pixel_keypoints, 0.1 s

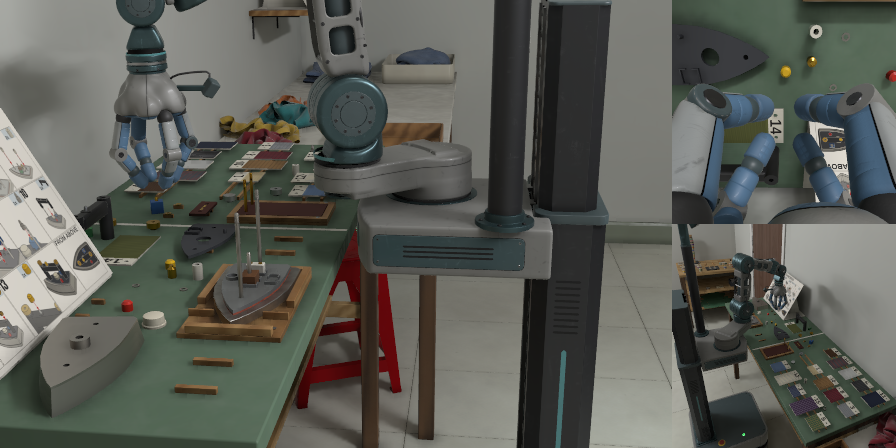R -277 -77 1368, 3 95 31, -80 20 -56, 31, tips 0 -25 158, 25 0 157, 0 25 157, -25 0 157. Base. Camera 493, -2 -95 -31

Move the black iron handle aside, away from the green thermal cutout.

R287318529308426527281433530i500500500m500499500r499500500 B500500500
